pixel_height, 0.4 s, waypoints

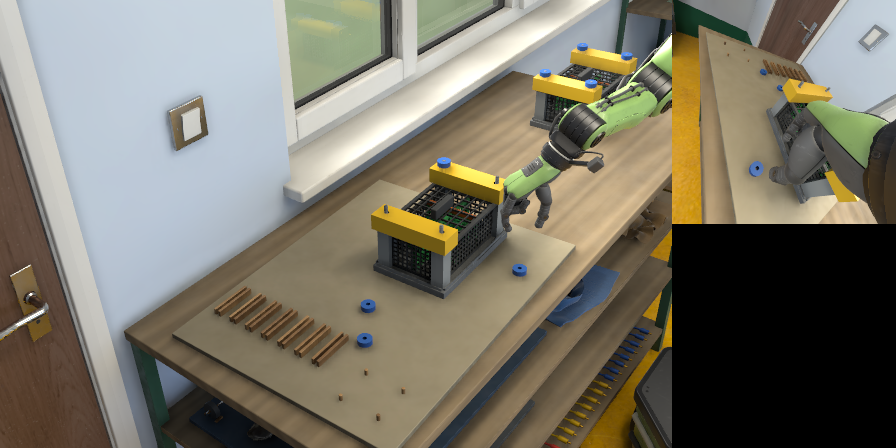R 320 902 1329, 0 100 1, -99 0 -12, 29, tips 15 16 124, 15 77 125, 7 43 74, -10 40 66. Base. Camera 1037, -3 55 83, 100 6 0

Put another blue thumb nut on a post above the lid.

R519264036500500500501t500500500i500500500m500500500r500500500 B500500500
